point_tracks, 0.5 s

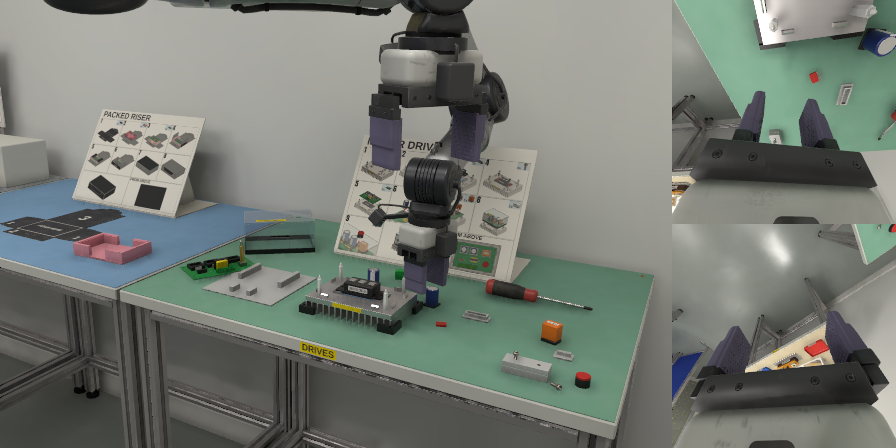R 96 -76 685, -1 96 28, 86 -13 49, 94. L 153 96 1105, -1 96 29, 73 -19 66, 44. Base. Camera 1349, 1 -96 -28
0: (432.5, 32.2, 0.652)
1: (381.5, 155.4, 0.657)
2: (467.8, 147.1, 0.713)
10: (428.6, 211.4, 1.071)
11: (437.0, 275.0, 1.126)
12: (412.7, 284.3, 1.084)
base: (0.000, 0.000, 0.000)

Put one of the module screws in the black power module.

0: (432.5, 31.9, 0.651)
1: (381.6, 155.2, 0.657)
2: (467.9, 146.8, 0.713)
10: (500.9, 246.3, 0.985)
11: (510.5, 315.4, 1.033)
12: (478.0, 322.8, 1.005)
